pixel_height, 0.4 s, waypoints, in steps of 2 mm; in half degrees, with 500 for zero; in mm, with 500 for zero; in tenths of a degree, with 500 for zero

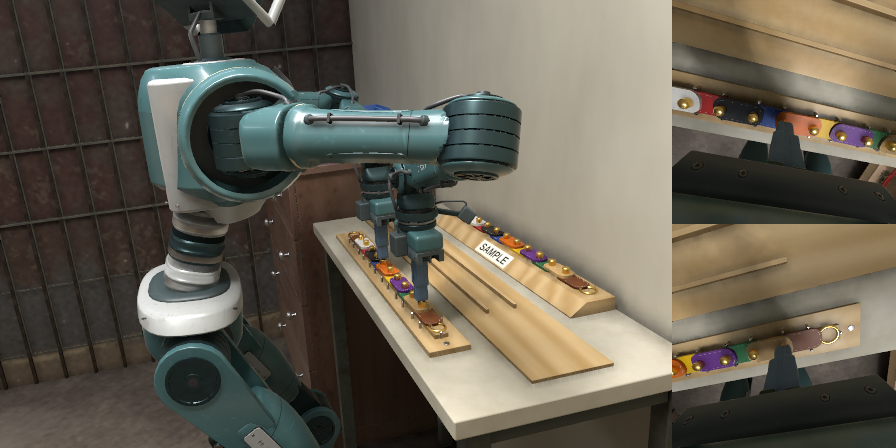R 109 429 948, 0 100 0, 23 -1 -97, 0. L 59 428 1163, 0 100 -2, 23 -2 -97, 0. Base. Camera 1283, -3 29 96, 100 9 0

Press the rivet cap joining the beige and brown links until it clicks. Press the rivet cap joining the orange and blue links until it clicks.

R421299420500500500500 L382258420500500500500 B500500500
